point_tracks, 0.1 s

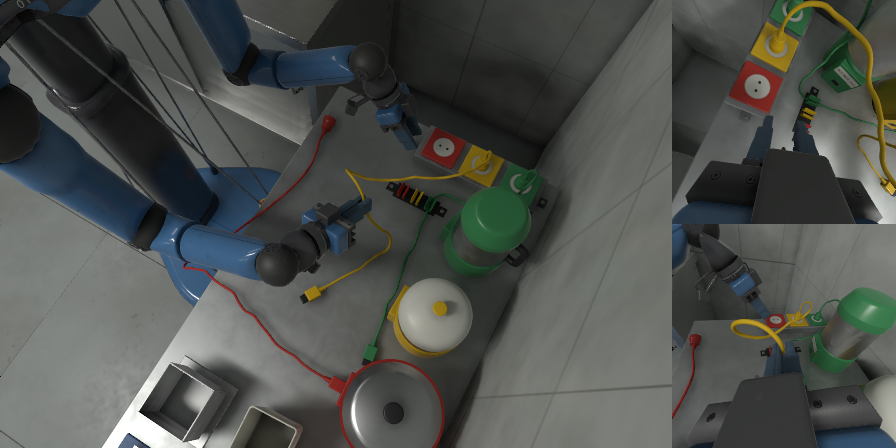R 53 -38 1017, 69 -49 53, 72 44 -53, 5. L 173 -196 1171, 49 55 67, -29 83 -47, 32. Base. Camera 1174, -4 -33 -94
0: (318.8, 234.1, 0.953)
1: (357.3, 200.8, 1.023)
2: (367.0, 206.2, 1.010)
10: (389.0, 98.7, 1.090)
11: (408.8, 145.3, 1.159)
12: (413.9, 128.1, 1.183)
base: (0.000, 0.000, 0.000)

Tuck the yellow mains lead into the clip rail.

0: (315.9, 224.7, 0.992)
1: (357.4, 200.9, 1.065)
2: (366.1, 205.3, 1.048)
10: (381.1, 101.3, 1.106)
11: (392.7, 149.7, 1.178)
12: (398.6, 135.2, 1.203)
